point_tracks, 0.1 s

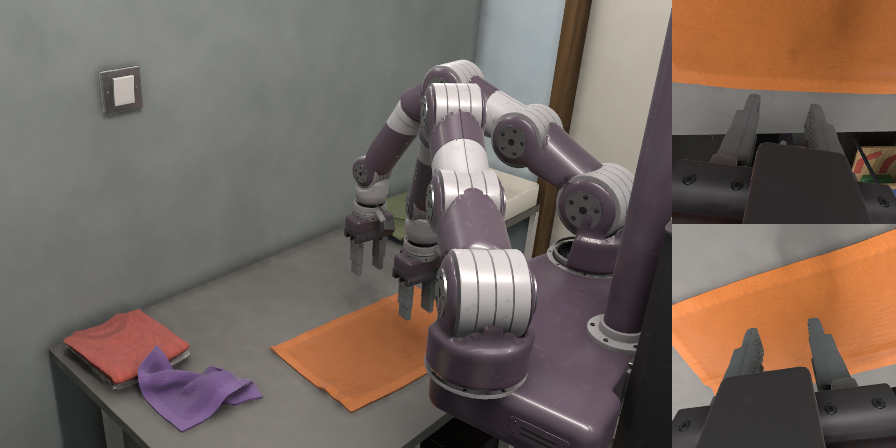R 68 90 1547, -2 90 42, 84 -21 49, 45. L 158 166 1394, -3 90 43, 84 -21 49, 45. Base. Camera 1667, 2 -90 -43
0: (368.7, 214.4, 1.496)
1: (353.9, 267.8, 1.531)
2: (378.3, 260.7, 1.563)
10: (420.1, 253.5, 1.342)
11: (427.9, 302.7, 1.410)
12: (402.0, 311.6, 1.378)
base: (0.000, 0.000, 0.000)

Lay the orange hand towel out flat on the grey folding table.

0: (361.8, 215.5, 1.490)
1: (347.7, 269.7, 1.522)
2: (370.7, 261.6, 1.559)
10: (425.0, 251.2, 1.350)
11: (431.9, 299.3, 1.421)
12: (408.3, 309.7, 1.384)
